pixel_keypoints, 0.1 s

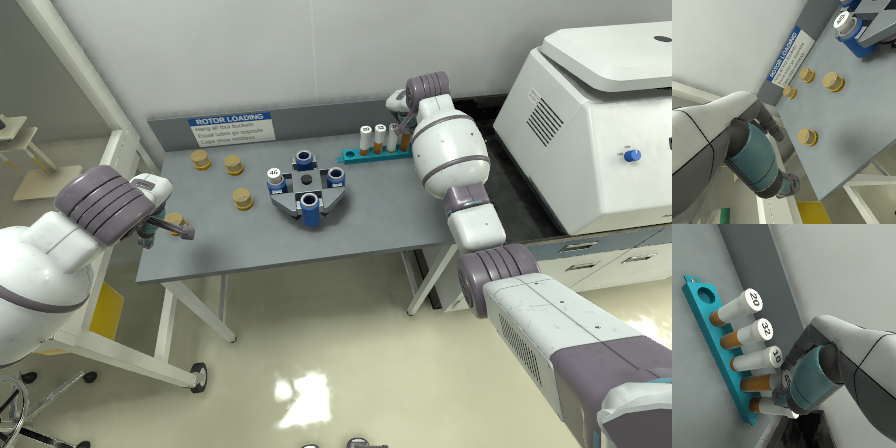R 222 -308 961, 40 28 87, -53 -70 47, 14, tips 21 34 153, 23 82 154, 9 54 89. L -383 0 645, -42 52 74, 6 83 -55, 41, tips 21 -16 153, 21 -100 155, 8 -55 93. Base. Camera 1499, 0 -56 -83

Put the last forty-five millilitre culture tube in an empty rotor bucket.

R562308483573347489568342482t501515497i502486497m500500496 L317447500314515503322483497t500500501i500501500m500500500 B500500500
